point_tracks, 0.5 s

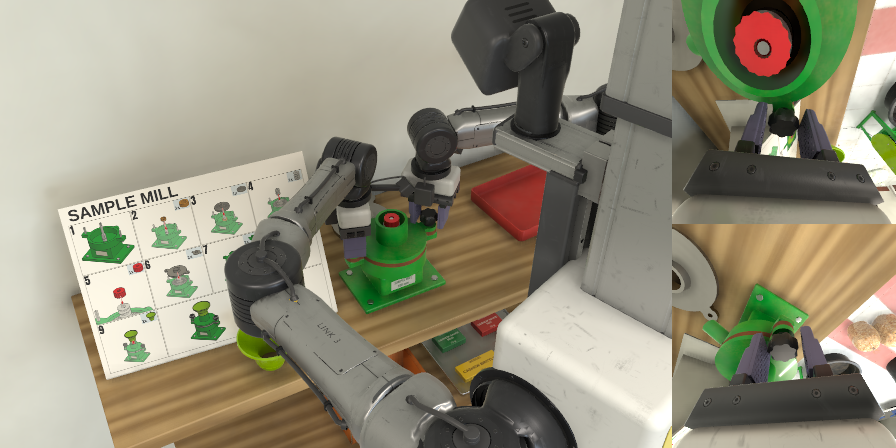R 172 -16 1414, 5 77 63, 92 20 -32, 40. L 30 31 1366, 5 77 64, 13 63 -76, 40. Base. Camera 1026, -5 -77 -64
0: (430.1, 160.3, 1.338)
1: (412.7, 210.9, 1.423)
2: (444.3, 217.4, 1.404)
10: (349.5, 186.8, 1.289)
11: (354.4, 251.8, 1.343)
12: (349.3, 229.8, 1.389)
base: (0.000, 0.000, 0.000)

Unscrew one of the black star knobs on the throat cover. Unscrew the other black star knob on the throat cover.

0: (430.2, 160.3, 1.338)
1: (422.9, 213.6, 1.416)
2: (434.0, 214.5, 1.412)
10: (349.7, 186.6, 1.289)
11: (353.8, 244.0, 1.359)
12: (350.0, 237.0, 1.374)
